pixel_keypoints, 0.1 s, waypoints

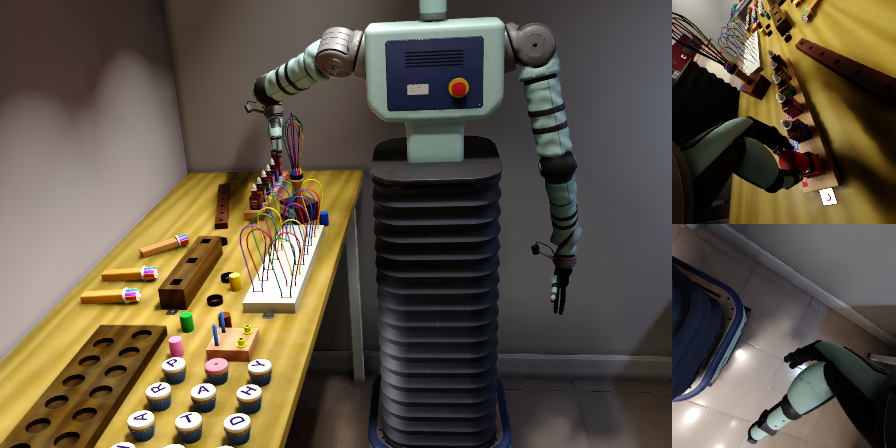R 624 230 2097, -27 90 -33, 38 42 83, 81, tips 13 -10 103, 18 89 104, 3 90 105. L -195 -231 2389, 1 84 54, -27 -52 81, 21, tips 12 -22 104, 20 -57 106, 6 -55 105. Base. Camera 1588, -6 -93 -37

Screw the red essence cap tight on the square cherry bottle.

R724561500714610500719627500t500500500i500500500m500500500 L438341500437387501441397498t500502500i500498500m500498500 B500500500
